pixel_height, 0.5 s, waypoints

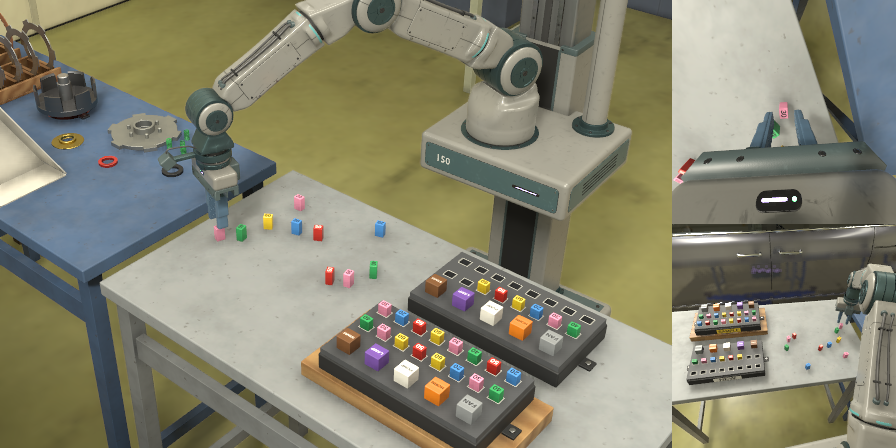R -224 1056 1564, 0 100 -1, -49 1 87, 29. Camera 1107, 0 57 82, 100 0 0

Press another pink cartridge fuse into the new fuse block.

R218225029500501500500
